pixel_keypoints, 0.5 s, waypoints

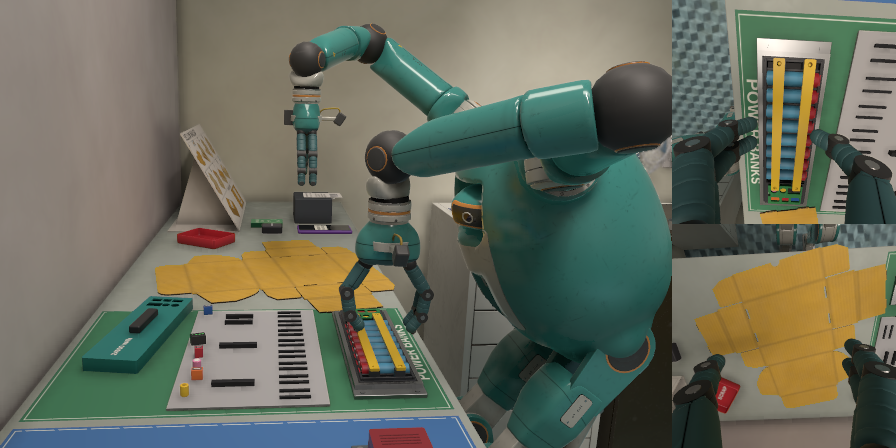R -66 -108 1293, -3 98 22, 10 22 -97, 126, tips 0 -75 146, 12 74 147, -12 74 147. L 70 139 869, -2 98 21, -99 0 -10, 58, tips 0 38 145, 12 -37 146, -12 -37 146. Base. Camera 386, 3 -98 -22

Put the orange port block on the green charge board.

L551521500497644496597642504t500537501i500463501m500463501 B500500500
